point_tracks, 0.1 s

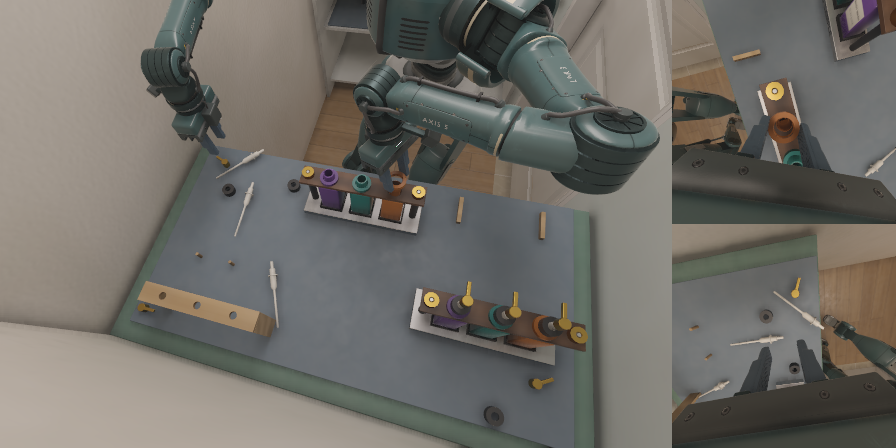R -278 -191 769, 9 40 91, 19 -91 37, 36. L 124 -96 682, 28 53 80, -68 70 -23, 40. Base. Camera 783, -9 -39 -91
0: (189.7, 103.3, 0.660)
1: (211.2, 150.8, 0.759)
2: (219.2, 131.1, 0.780)
10: (385.9, 132.9, 0.586)
11: (385.8, 186.4, 0.675)
12: (404.3, 167.1, 0.688)
base: (0.000, 0.000, 0.000)

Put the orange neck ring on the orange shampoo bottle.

10: (385.7, 136.2, 0.592)
11: (386.2, 188.2, 0.682)
12: (403.5, 170.2, 0.694)
